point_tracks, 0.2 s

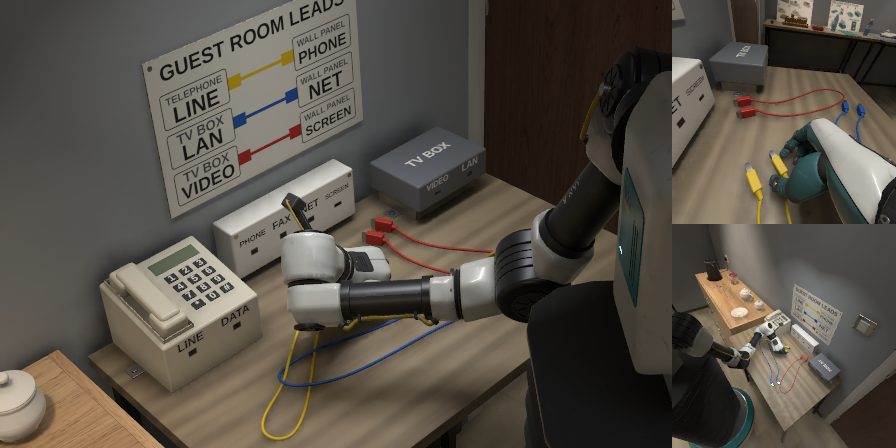R 28 97 1696, -13 47 87, 92 -28 28, 14, tips 15 26 125, 16 68 125, 6 43 75, -10 40 66, -22 39 59. Base. Camera 1070, -7 -82 -57
0: (364.6, 250.7, 1.591)
1: (343.0, 287.9, 1.691)
2: (362.9, 281.4, 1.701)
3: (0.015, 0.026, 0.125)
4: (0.016, 0.068, 0.125)
5: (0.006, 0.043, 0.075)
6: (-0.010, 0.040, 0.066)
7: (-0.022, 0.039, 0.059)
base: (0.000, 0.000, 0.000)

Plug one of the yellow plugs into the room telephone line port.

0: (364.7, 251.3, 1.592)
1: (345.5, 287.8, 1.693)
2: (361.1, 282.7, 1.701)
3: (0.014, 0.032, 0.124)
4: (0.015, 0.064, 0.125)
6: (-0.010, 0.041, 0.067)
7: (-0.021, 0.039, 0.060)
